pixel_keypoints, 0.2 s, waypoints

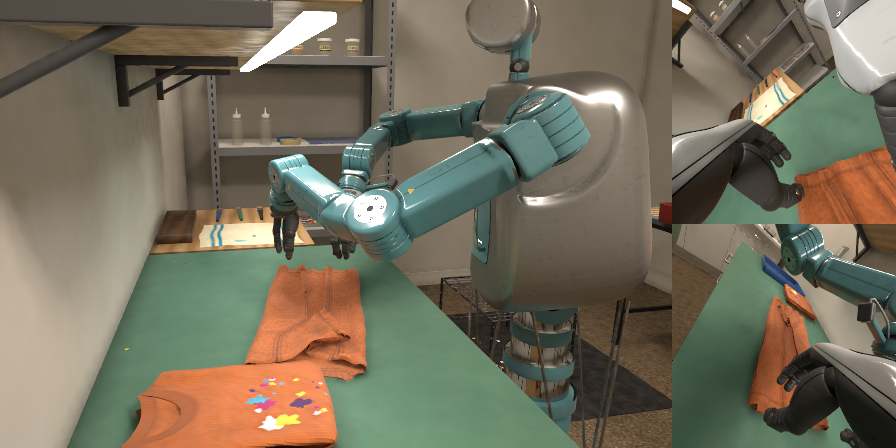R 28 60 1239, -1 98 22, -38 20 -90, 36, tips 15 22 124, 21 72 125, 4 72 125. L -114 59 1241, -1 97 26, 32 25 -92, 36, tips 15 -21 124, 21 -73 125, 4 -73 125. Base. Camera 414, 0 -97 -24

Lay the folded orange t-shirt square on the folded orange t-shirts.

R512466501514539498507547503t500500500i500501500m500499500 L449467502453549499447537504t500500500i500500499m500500500 B500500500
